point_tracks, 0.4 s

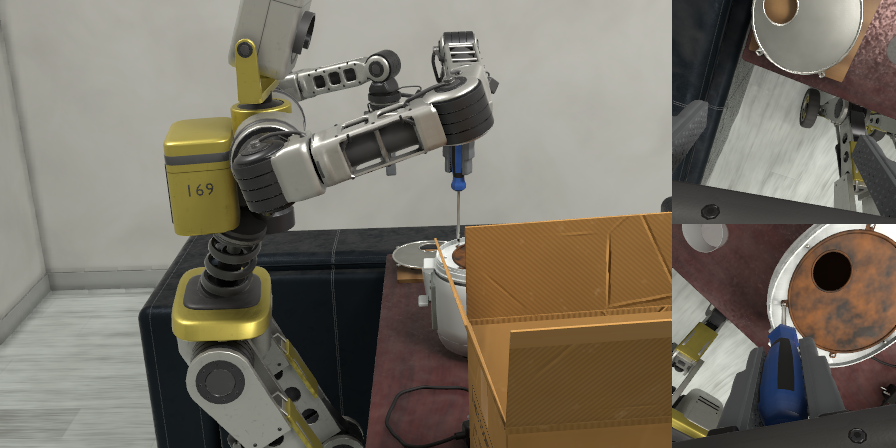R 219 -103 1732, 5 94 35, 82 16 -55, 24. L 112 -134 2094, 7 94 33, 6 33 -94, 110. Base. Camera 817, -7 -94 -33
0: (457.4, 99.4, 1.690)
1: (446.7, 163.6, 1.744)
2: (468.6, 166.8, 1.720)
10: (384.1, 106.6, 2.054)
11: (390.4, 169.4, 2.033)
12: (383.8, 153.3, 2.155)
base: (0.000, 0.000, 0.000)

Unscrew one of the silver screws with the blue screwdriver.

0: (457.5, 98.0, 1.689)
1: (454.7, 162.7, 1.739)
2: (461.7, 165.1, 1.723)
10: (384.3, 106.7, 2.054)
11: (390.5, 169.5, 2.033)
12: (384.0, 153.3, 2.155)
